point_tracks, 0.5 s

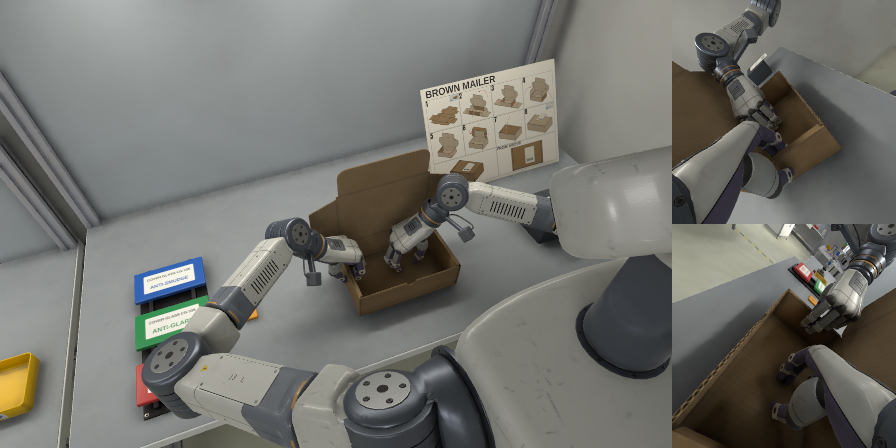R 176 98 1055, 6 66 75, -94 28 -17, 29, tips 14 23 124, 23 66 124, 6 68 125, -10 41 65, -21 40 59. L 30 126 1002, 12 64 76, -94 32 -13, 3, tips 15 -37 123, 23 -56 123, 6 -55 124, -10 -43 55, -22 -41 51. Base. Camera 868, -5 -68 -74
0: (409.0, 231.1, 0.965)
1: (414.7, 259.4, 1.059)
2: (396.6, 265.3, 1.051)
3: (0.014, 0.023, 0.124)
4: (0.023, 0.066, 0.124)
5: (0.006, 0.068, 0.125)
6: (-0.010, 0.041, 0.065)
7: (-0.021, 0.040, 0.059)
10: (342.5, 245.9, 0.910)
11: (343.3, 277.9, 1.000)
12: (352.3, 274.6, 1.003)
13: (0.015, -0.037, 0.123)
14: (0.023, -0.056, 0.123)
15: (0.006, -0.055, 0.124)
16: (-0.010, -0.043, 0.055)
17: (-0.022, -0.041, 0.051)
base: (0.000, 0.000, 0.000)

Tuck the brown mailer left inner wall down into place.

0: (408.7, 235.5, 0.983)
1: (414.3, 263.7, 1.075)
2: (396.4, 269.5, 1.066)
3: (0.015, 0.025, 0.124)
4: (0.023, 0.069, 0.125)
5: (0.006, 0.069, 0.125)
10: (342.7, 252.2, 0.934)
11: (341.0, 285.0, 1.021)
12: (354.5, 280.1, 1.026)
13: (0.015, -0.029, 0.123)
14: (0.024, -0.064, 0.124)
15: (0.006, -0.064, 0.124)
16: (-0.010, -0.042, 0.056)
17: (-0.021, -0.041, 0.051)
